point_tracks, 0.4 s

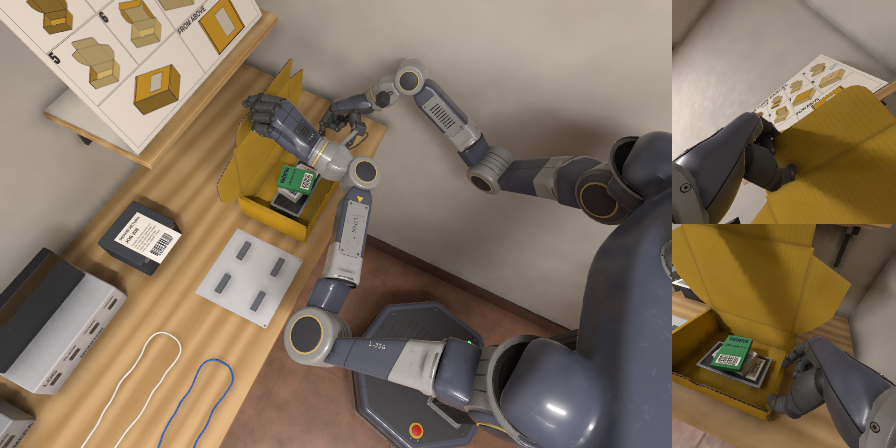R -3 -211 988, -30 75 59, -90 -43 9, 30, tips 16 16 124, 15 78 126, 6 44 75, -10 40 66, -22 39 59. L -157 -210 753, -87 -23 43, 25 56 79, 17, tips 15 -25 124, 15 -72 125, 7 -43 73, -10 -40 65, -21 -39 59. Base. Camera 889, 11 -43 -90
0: (349.0, 94.3, 0.917)
1: (342.7, 143.2, 0.985)
2: (325.0, 135.2, 0.990)
3: (0.016, 0.016, 0.124)
4: (0.015, 0.078, 0.126)
5: (0.006, 0.044, 0.075)
6: (-0.010, 0.040, 0.066)
7: (-0.022, 0.039, 0.059)
10: (305.5, 120.9, 0.700)
11: (257.0, 121.2, 0.767)
12: (248.9, 106.1, 0.738)
13: (0.015, -0.025, 0.124)
14: (0.015, -0.072, 0.125)
15: (0.007, -0.043, 0.073)
16: (-0.010, -0.040, 0.065)
17: (-0.021, -0.039, 0.059)
base: (0.000, 0.000, 0.000)

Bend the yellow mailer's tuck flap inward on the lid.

0: (348.6, 95.7, 0.920)
1: (342.5, 144.5, 0.989)
2: (324.6, 136.4, 0.993)
3: (0.013, 0.016, 0.125)
5: (0.006, 0.044, 0.074)
7: (-0.021, 0.039, 0.060)
10: (321.7, 142.3, 0.733)
11: (270.2, 135.5, 0.789)
12: (264.2, 118.3, 0.750)
13: (0.015, -0.017, 0.125)
14: (0.015, -0.073, 0.125)
15: (0.007, -0.043, 0.074)
16: (-0.010, -0.040, 0.066)
